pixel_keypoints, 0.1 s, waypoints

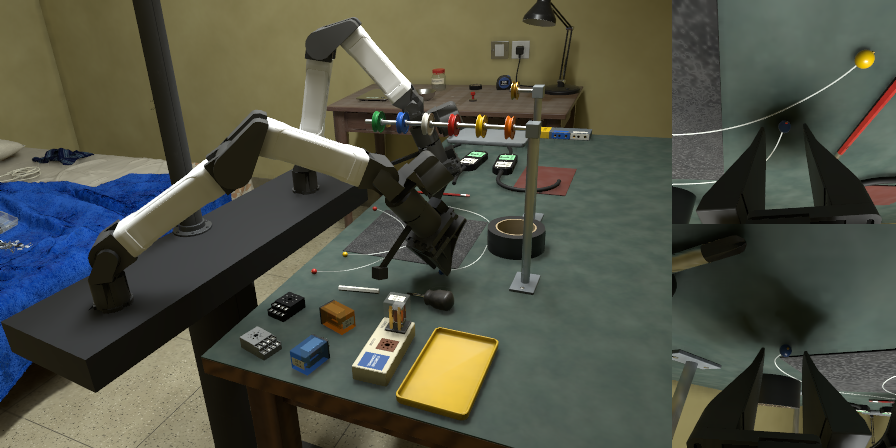R 204 86 1143, 62 54 57, -52 -27 81, 36. L 247 -62 1462, 44 83 34, 14 -44 89, 36. Camera 576, -8 -91 -40

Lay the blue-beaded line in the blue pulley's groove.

R569518502612572502593558502 L578403502596459502596472502
